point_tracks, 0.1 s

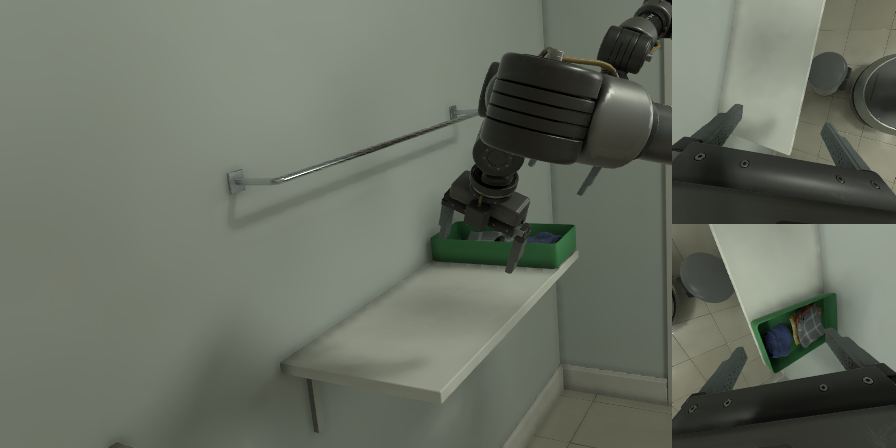R 475 -105 1503, -33 80 50, -76 -54 36, 110. L 227 38 1124, -3 73 68, 80 43 -42, 110. Base. Camera 1339, -12 -97 -23
0: (585.1, 125.2, 1.443)
1: (583.6, 189.7, 1.480)
2: (530.6, 158.7, 1.526)
10: (489.9, 189.6, 1.042)
11: (513.4, 264.8, 1.096)
12: (441.7, 229.3, 1.151)
base: (0.000, 0.000, 0.000)

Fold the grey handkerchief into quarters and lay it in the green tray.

done
